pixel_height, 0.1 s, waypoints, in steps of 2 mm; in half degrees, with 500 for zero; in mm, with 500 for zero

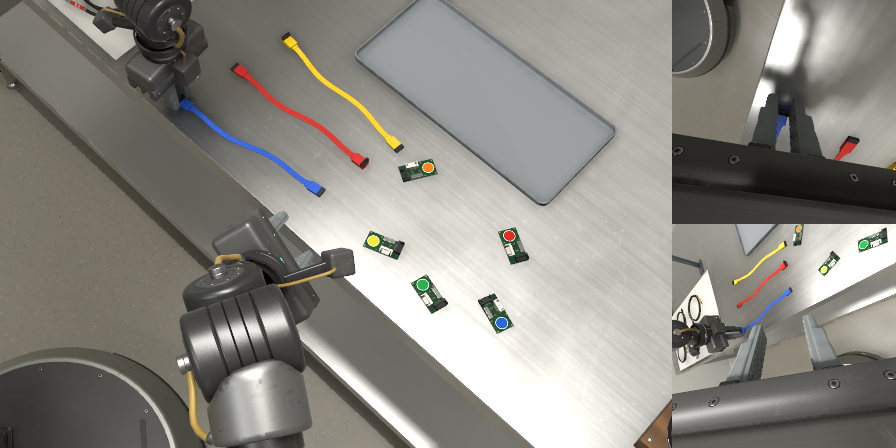R -46 937 427, 19 72 67, 53 50 -69, 40. L -222 1163 758, 0 100 0, 58 0 81, 13. Camera 1980, 0 90 43, 100 0 0

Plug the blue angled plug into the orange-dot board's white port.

R288240522 L173084422500500501487
